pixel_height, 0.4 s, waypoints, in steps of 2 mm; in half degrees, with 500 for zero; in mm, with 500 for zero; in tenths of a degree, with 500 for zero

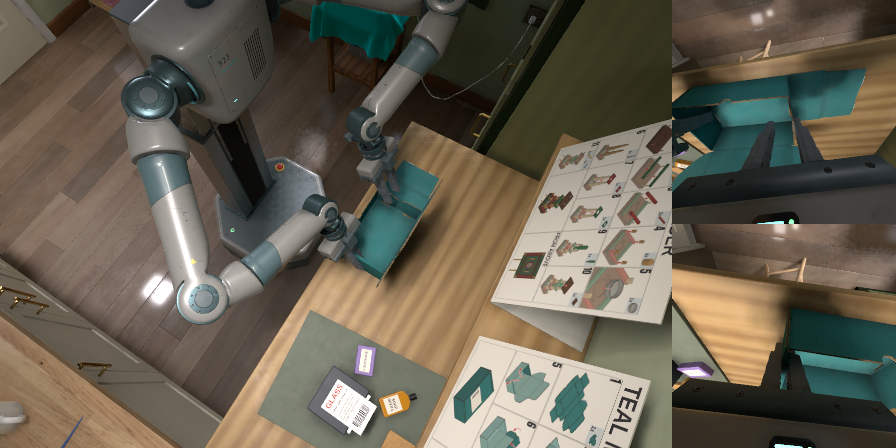R 55 1122 313, 40 87 -27, 53 2 85, 8. L 148 1045 499, 35 89 -29, 54 6 84, 35. Base. Camera 2053, -1 93 36, 100 1 0

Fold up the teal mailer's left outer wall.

R358263458497501503492 L381218517485504535476 B500500500
